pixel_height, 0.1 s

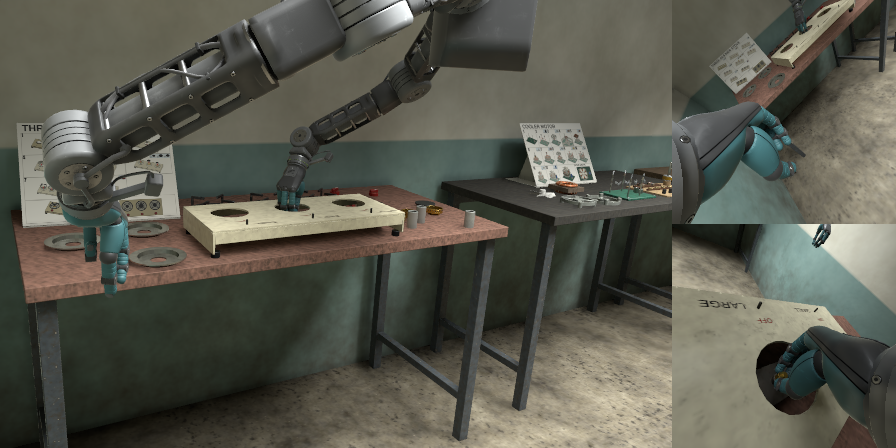R -100 436 1618, 0 100 0, -35 0 -94, 6, tips 16 37 124, 23 58 124, 6 58 125, -10 42 57. L -291 312 748, 1 100 0, 23 0 -97, 27, tips 15 -26 125, 24 -68 125, 6 -68 125, -10 -40 66. Base. Camera 490, 2 27 96, 100 -6 0

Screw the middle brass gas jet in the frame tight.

R291213054500544501494t501519492i499492497m500491496r500500499 L111279178500500500499t500500500m500500500r500500500 B500500500
